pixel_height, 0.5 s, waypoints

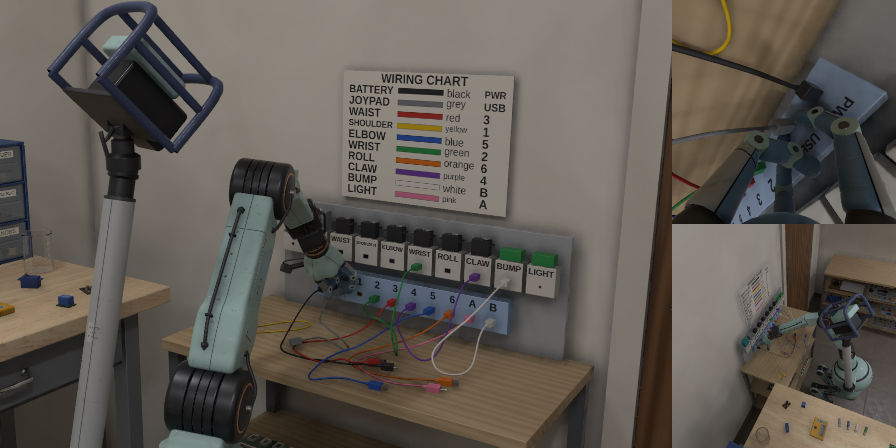R 13 578 1849, 33 80 50, 45 -59 67, 33, tips 0 28 102, 20 11 146, -20 11 146. Base. Camera 652, 0 22 98, 100 -1 0

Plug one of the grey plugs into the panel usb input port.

R331293073492497506501t500500500i501501500m500500500 B500500500
